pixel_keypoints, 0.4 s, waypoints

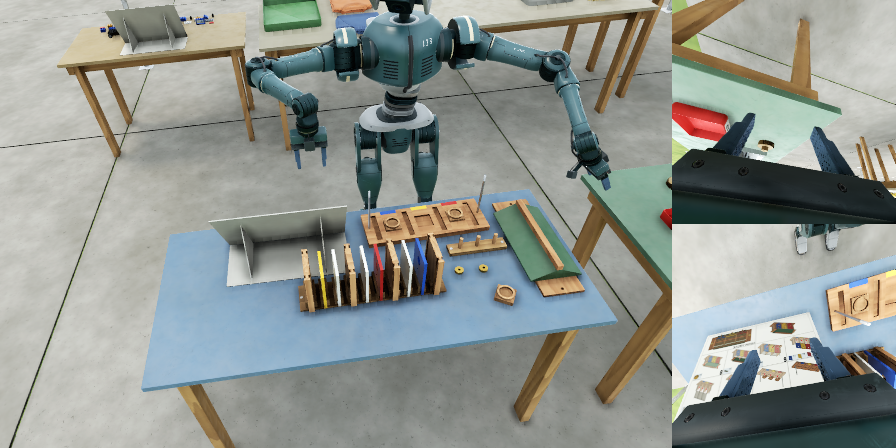R -79 -196 1493, 5 72 69, 99 -11 4, 70. L 923 -158 1622, 57 49 66, -23 -67 71, 78. Base. Camera 1203, -5 -72 -69

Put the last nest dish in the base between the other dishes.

R471361499461410500489406500 L753402500751419500769444500 B515504400
